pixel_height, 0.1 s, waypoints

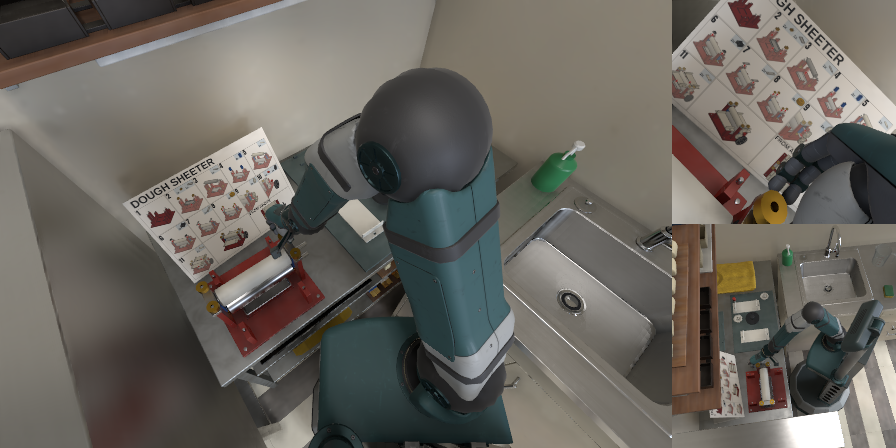R -139 672 386, 0 100 0, -66 0 75, 30, tips 15 25 124, 24 69 125, 6 69 125. Base. Camera 856, 0 85 53, 100 0 0

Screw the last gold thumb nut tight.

R287229184500504500499t500499500i500500500m500499500 B500500500
